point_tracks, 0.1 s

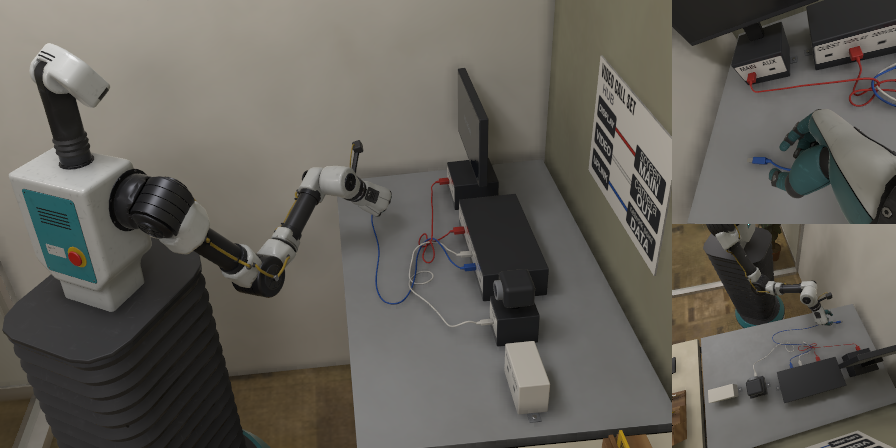R 103 -73 2047, -4 7 100, 95 31 2, 15, tips 15 25 124, 15 68 125, 6 43 74, -10 40 66, -21 39 60. Base. Camera 1192, -10 -82 -57
0: (377.4, 191.0, 1.927)
1: (366.7, 194.1, 2.046)
2: (379.2, 198.1, 2.047)
3: (0.015, 0.025, 0.124)
4: (0.015, 0.068, 0.125)
5: (0.006, 0.043, 0.074)
6: (-0.010, 0.040, 0.066)
7: (-0.021, 0.039, 0.060)
base: (0.000, 0.000, 0.000)

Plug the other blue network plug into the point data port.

0: (372.1, 185.4, 1.960)
1: (363.5, 194.1, 2.078)
2: (376.5, 195.1, 2.078)
3: (0.015, 0.026, 0.124)
7: (-0.021, 0.039, 0.059)
